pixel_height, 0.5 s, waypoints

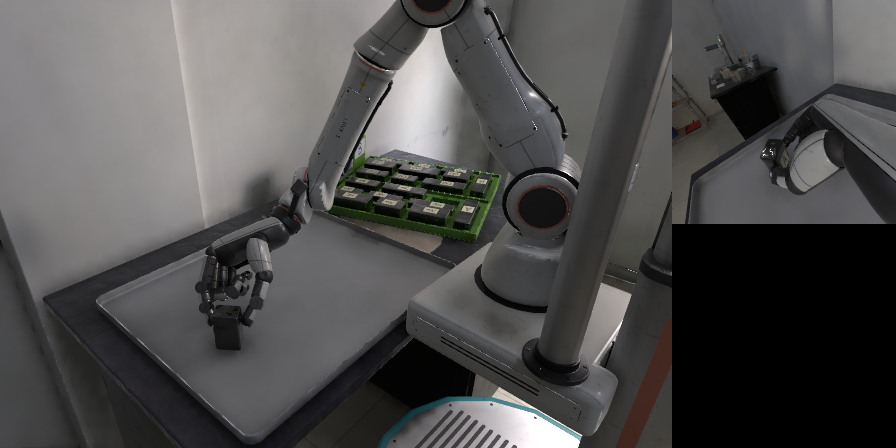R -186 516 648, -3 64 -76, -100 0 4, 22, tips 21 36 176, 22 96 177, 9 62 102, -14 57 91, -30 56 83. Camera 573, 0 46 89, 100 0 0

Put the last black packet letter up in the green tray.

R240294082489510491484t503537488i505466488m500500491r500501492l500501493
